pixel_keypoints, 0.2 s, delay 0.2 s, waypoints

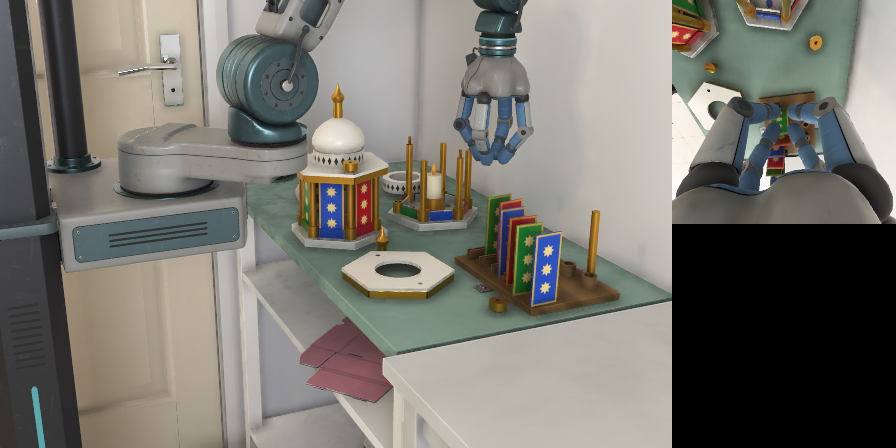R 255 -118 1466, 0 95 32, 86 16 -48, 20, tips 0 -20 157, 19 0 157, 0 20 157, -19 0 158. Base. Camera 1304, -1 -95 -33

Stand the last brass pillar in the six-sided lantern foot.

R706301447689414445712416453t500500500i500500500m500500500r499500500 B500500500
